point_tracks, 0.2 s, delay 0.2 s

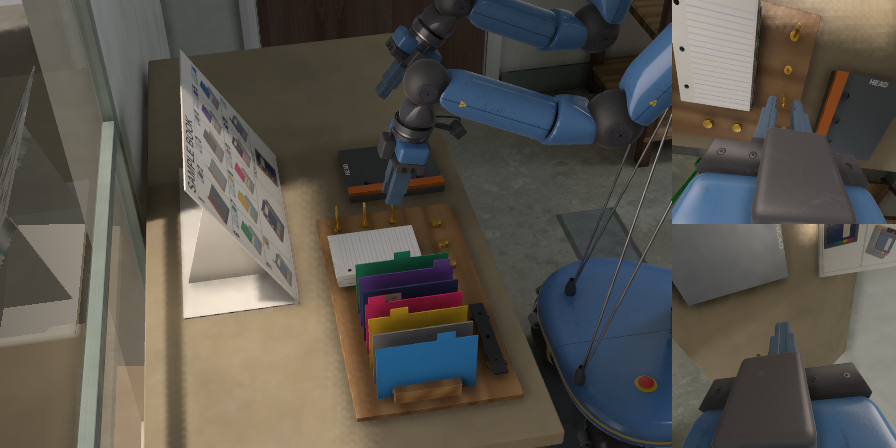R 93 -264 1864, -59 71 39, -79 -39 -48, 0. L 100 -56 1663, -21 78 60, -15 -63 76, 23. Base. Camera 1109, -5 -77 -64
0: (420.1, 41.2, 1.817)
1: (386.0, 91.1, 1.869)
2: (378.2, 86.4, 1.859)
10: (409.2, 134.6, 1.592)
11: (389.6, 184.1, 1.680)
12: (394.3, 198.7, 1.647)
base: (0.000, 0.000, 0.000)

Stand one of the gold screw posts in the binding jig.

0: (420.2, 41.3, 1.817)
1: (386.0, 91.2, 1.869)
2: (378.2, 86.5, 1.860)
10: (408.8, 146.2, 1.608)
11: (389.3, 194.6, 1.696)
12: (394.0, 209.3, 1.663)
